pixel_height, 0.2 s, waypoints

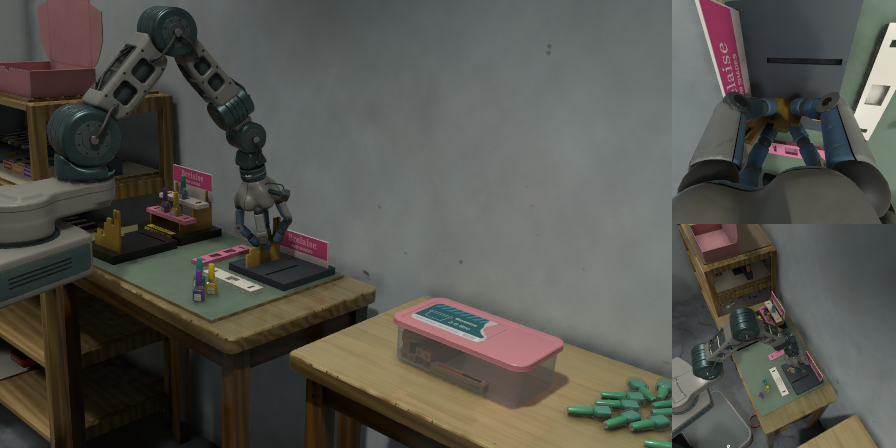R -142 550 1733, 17 97 18, -98 18 -3, 29, tips 0 -24 157, 24 0 158, 0 24 158, -24 0 158. Camera 635, 1 28 96, 100 -4 0

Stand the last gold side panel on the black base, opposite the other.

R265237086501501500491t500505500i494500500m500494500r506500500
